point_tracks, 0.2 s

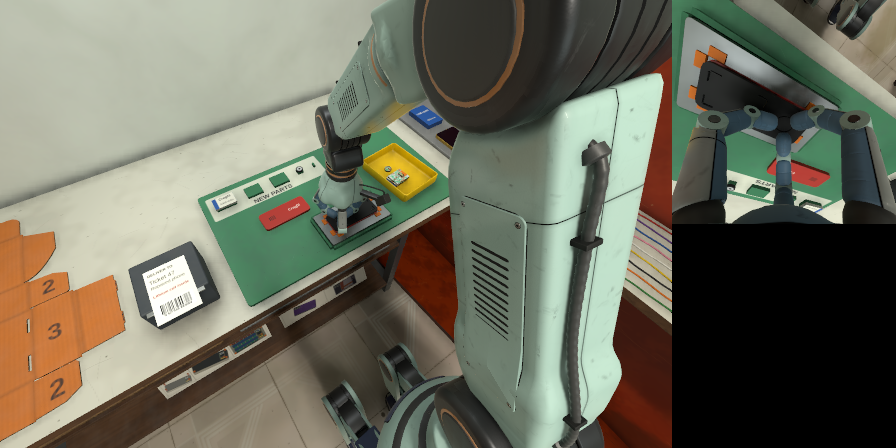R 9 -10 694, -1 59 81, -83 44 -33, 17, tips 0 -16 131, 15 8 131, -14 8 131. Base. Camera 1384, 0 -59 -81
0: (340.1, 181.6, 0.597)
1: (345.8, 215.0, 0.700)
2: (332.3, 222.1, 0.688)
3: (0.000, -0.016, 0.131)
4: (0.015, 0.008, 0.131)
5: (-0.014, 0.008, 0.131)
base: (0.000, 0.000, 0.000)

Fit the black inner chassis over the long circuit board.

0: (340.2, 183.2, 0.600)
1: (343.0, 217.6, 0.701)
2: (335.2, 221.8, 0.694)
3: (0.000, -0.011, 0.128)
4: (0.006, 0.002, 0.124)
5: (-0.004, 0.004, 0.125)
